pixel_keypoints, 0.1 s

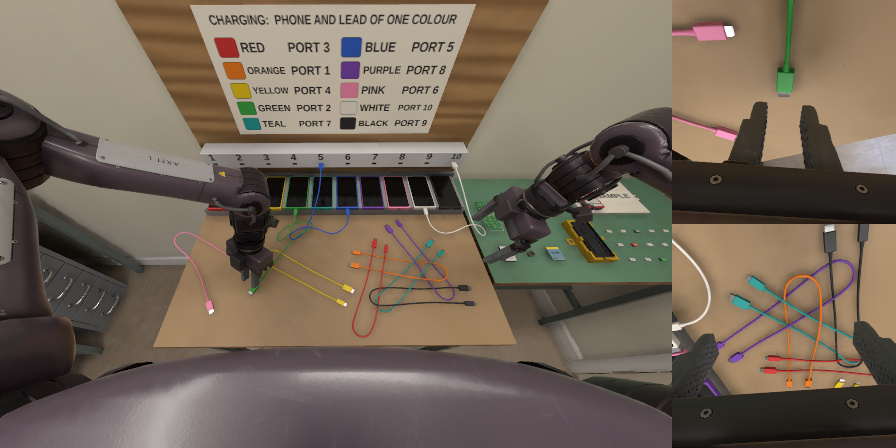R 358 31 541, -25 52 81, -12 82 -56, 110. L -231 149 603, -20 80 57, 85 43 -30, 26. Base. Head 0 55. Camera 639, 0 -57 -82

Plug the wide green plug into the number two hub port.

R693474500 L414535518421589516409576515 B500500500
